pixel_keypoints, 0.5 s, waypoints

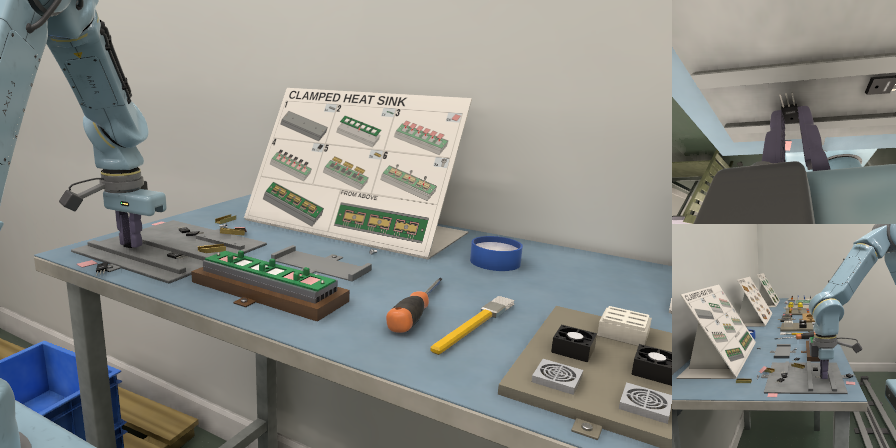R -361 24 1007, -1 96 29, 90 14 -42, 15. Base. Camera 335, 2 -96 -28

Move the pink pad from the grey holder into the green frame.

R285424502282522505303528498 B500500500
